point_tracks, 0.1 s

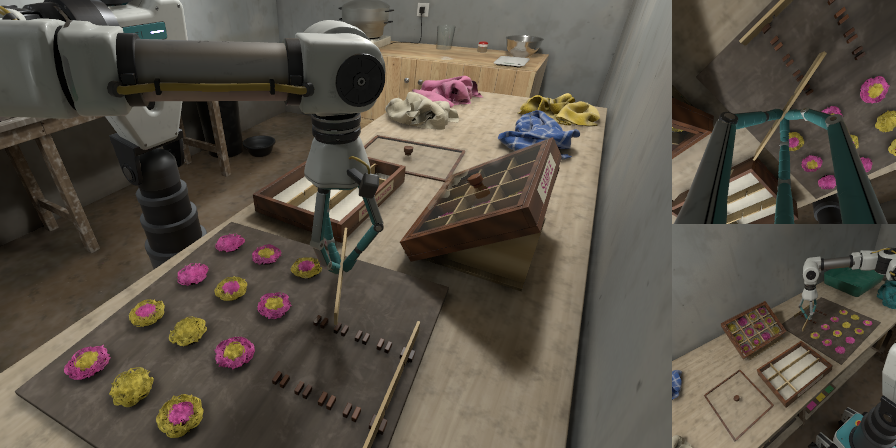R 6 62 602, 3 84 54, -100 -1 7, 0, tips 0 -8 199, 4 4 199, -4 3 199. Base. Camera 472, -1 -83 -56
0: (337.1, 193.8, 0.537)
1: (345.6, 263.8, 0.601)
2: (332.4, 263.6, 0.603)
3: (0.000, -0.008, 0.199)
4: (0.004, 0.004, 0.199)
5: (-0.004, 0.003, 0.199)
base: (0.000, 0.000, 0.000)

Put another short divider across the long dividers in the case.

0: (334.3, 165.6, 0.591)
1: (348.1, 231.4, 0.657)
2: (325.3, 233.9, 0.653)
3: (0.000, 0.011, 0.192)
4: (-0.016, -0.009, 0.189)
5: (0.014, -0.011, 0.189)
